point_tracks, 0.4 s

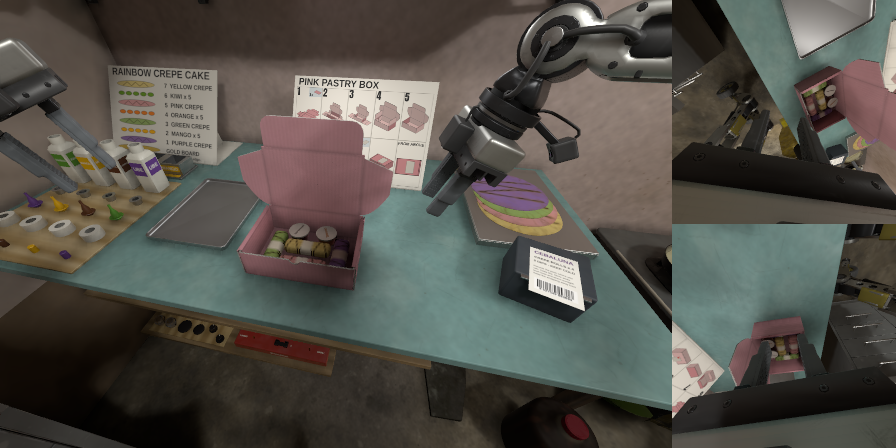R 151 -40 392, -35 66 67, -11 68 -73, 37. L -311 -67 315, 29 63 72, 71 -64 28, 39. Base. Camera 438, 0 -75 -66
0: (492.0, 125.7, 0.312)
1: (430.0, 186.4, 0.413)
2: (436.3, 208.9, 0.371)
10: (-49.9, 63.7, 0.228)
11: (106.7, 155.1, 0.323)
12: (59.1, 183.1, 0.306)
base: (0.000, 0.000, 0.000)

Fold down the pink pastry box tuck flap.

0: (508.6, 135.3, 0.328)
1: (441.1, 196.5, 0.417)
2: (427.2, 195.7, 0.374)
10: (-49.9, 63.6, 0.228)
11: (106.8, 155.1, 0.323)
12: (59.1, 183.1, 0.306)
